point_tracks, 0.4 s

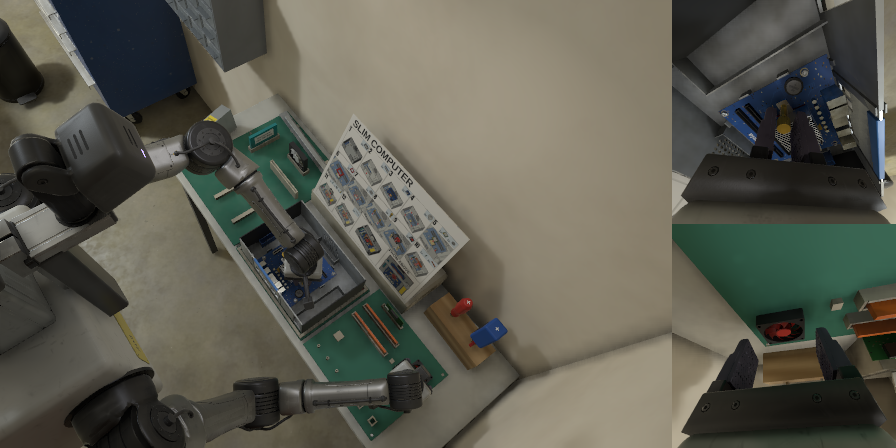R 199 391 1168, 28 17 95, -60 -74 31, 72. L -90 146 1247, -8 44 90, -100 -6 -6, 21. Base. Camera 1254, 8 -44 -90
0: (407.0, 384.8, 1.055)
1: (425.1, 392.5, 1.154)
2: (401.5, 362.0, 1.182)
10: (302.5, 260.7, 1.140)
11: (294.1, 276.4, 1.246)
12: (309.3, 277.2, 1.249)
base: (0.000, 0.000, 0.000)

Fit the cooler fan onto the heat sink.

0: (406.9, 384.9, 1.055)
1: (425.1, 392.6, 1.154)
2: (401.5, 362.1, 1.182)
10: (302.3, 260.7, 1.139)
11: (294.7, 280.1, 1.241)
12: (308.4, 273.9, 1.252)
